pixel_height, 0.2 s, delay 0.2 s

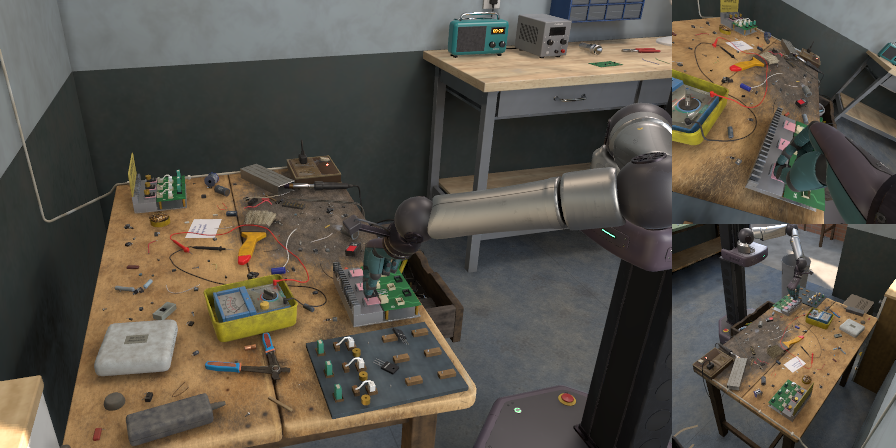R 57 645 979, -22 98 -5, -13 2 99, 0, tips 15 39 125, 16 57 125, 7 44 66, -10 42 59, -22 41 54. Base. Camera 714, 0 46 89, 100 1 0

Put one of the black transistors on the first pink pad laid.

R367291058500500500501t501505498i501495498m500500500r500500500l500500500
